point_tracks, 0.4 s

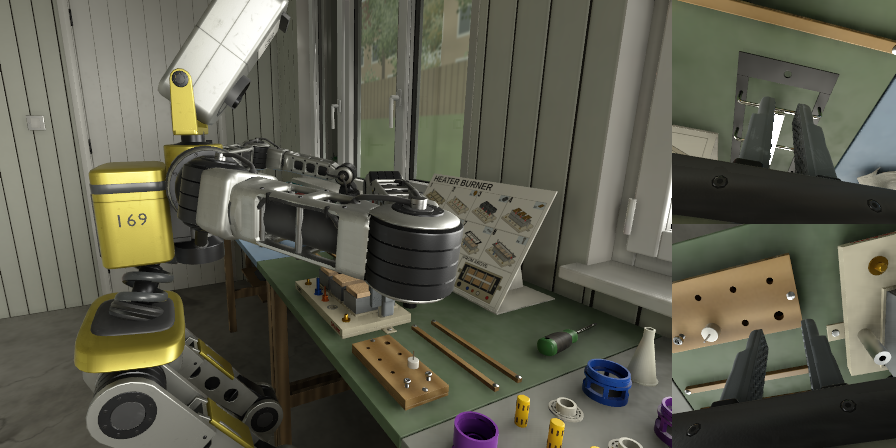R 82 145 701, 1 97 23, -42 -21 88, 30. L 60 46 1236, 15 95 28, -42 -20 89, 17. Base. Camera 398, -1 -97 -23
0: (381.7, 239.3, 0.673)
1: (387.9, 308.8, 0.679)
2: (373.4, 298.1, 0.723)
10: (348.7, 201.1, 1.202)
11: (351.2, 236.1, 1.252)
12: (356.5, 238.9, 1.219)
base: (0.000, 0.000, 0.000)

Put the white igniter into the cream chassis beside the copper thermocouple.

0: (412.6, 266.2, 0.612)
1: (419.3, 342.5, 0.618)
2: (401.4, 328.7, 0.661)
10: (348.7, 201.2, 1.202)
11: (351.2, 236.2, 1.252)
12: (356.5, 238.9, 1.219)
